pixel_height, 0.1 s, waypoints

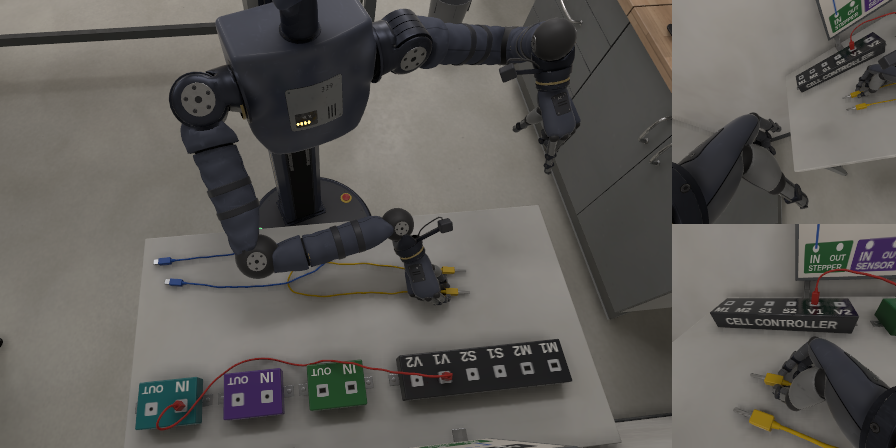R 279 969 286, 64 77 -3, -4 0 -100, 4, tips 15 32 124, 16 59 125, 6 44 71, -10 40 63, -21 39 56. L 435 736 535, 0 100 0, -39 0 92, 72, tips 15 12 123, 15 -106 124, 6 -44 74, -10 -40 66, -21 -39 60. Base. Camera 985, 1 90 43, 100 -1 0

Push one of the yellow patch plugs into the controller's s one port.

R449288045486486510497t501506499i501495499m500500496r500500498l500501498 L532147249500500500499t500500500i500500500m500500500r500500500l499500500 B501500500
